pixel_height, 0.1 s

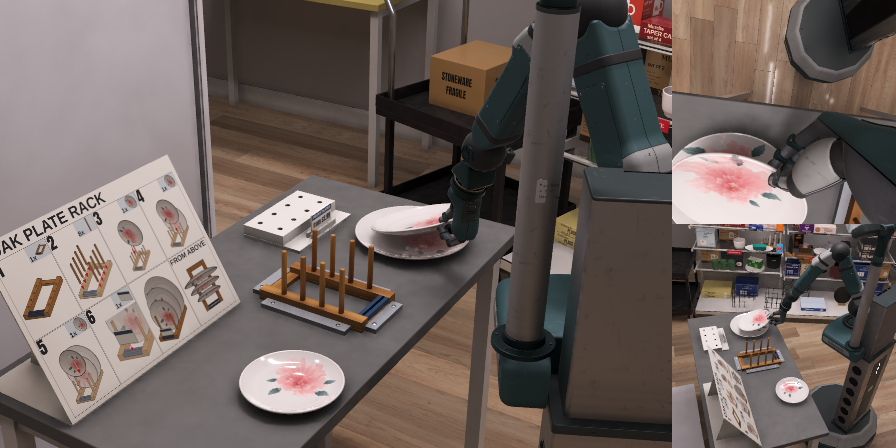R 212 844 1670, -36 50 79, 13 86 -49, 0, tips 14 39 124, 24 52 125, 7 54 125. Base. Camera 939, 0 45 89, 100 0 0

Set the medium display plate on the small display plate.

R445212117504500503500t507538478i495481491m497483490 B500500500
